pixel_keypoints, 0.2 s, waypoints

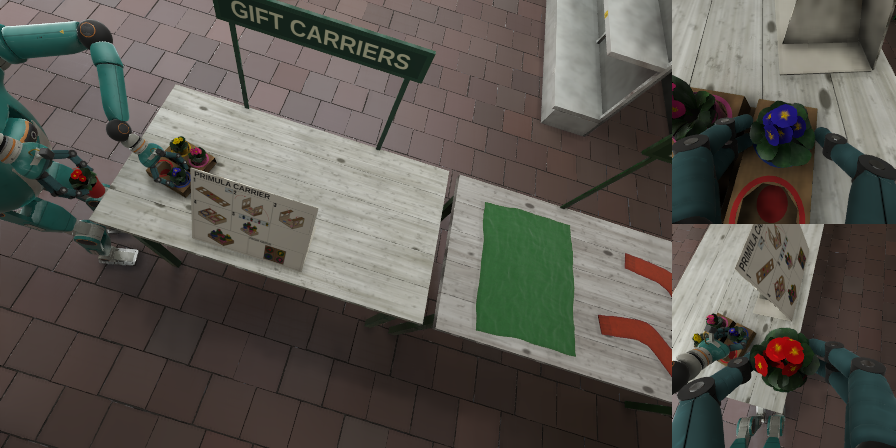R -681 -118 894, 44 32 84, 0 93 -36, 51, tips 0 -34 145, 12 33 147, -12 35 146. L -604 -186 1262, 49 53 69, -38 84 -38, 66, tips 0 42 145, 12 -42 147, -12 -41 147. Base. Camera 1240, 12 -37 -92

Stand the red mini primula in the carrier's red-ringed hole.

R194401500251420497246447503t500509498i500495499m500491499 L314394500334441498349411502t500503500i500497500m500496500 B500500500
